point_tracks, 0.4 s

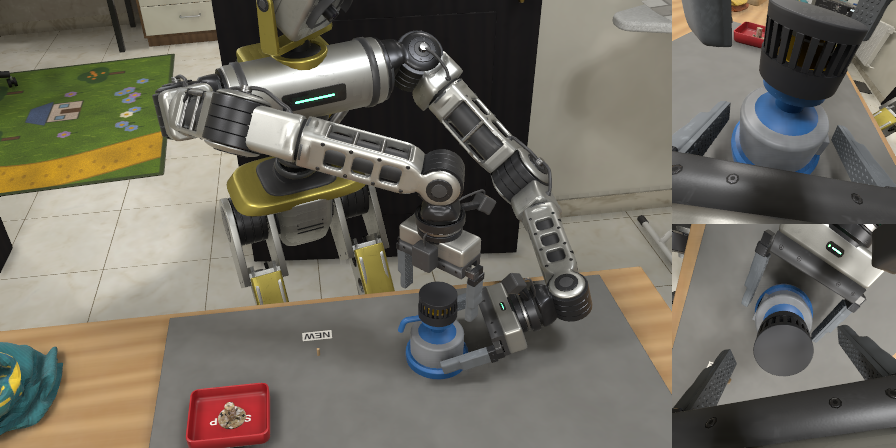R 155 107 1085, 6 81 58, 73 36 -58, 110. L 168 181 1141, -93 33 14, -8 -57 81, 110. Base. Camera 866, -6 -81 -58
0: (438.6, 229.8, 1.016)
1: (403.5, 276.7, 1.123)
2: (473.2, 312.3, 1.047)
10: (513.4, 313.2, 1.123)
11: (432.7, 309.5, 1.194)
12: (449.0, 367.2, 1.088)
base: (0.000, 0.000, 0.000)

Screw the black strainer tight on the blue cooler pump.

0: (415.6, 194.8, 1.011)
1: (377.8, 249.7, 1.110)
2: (455.7, 273.9, 1.050)
10: (549.3, 300.4, 1.113)
11: (465.7, 297.4, 1.183)
12: (485.4, 354.4, 1.077)
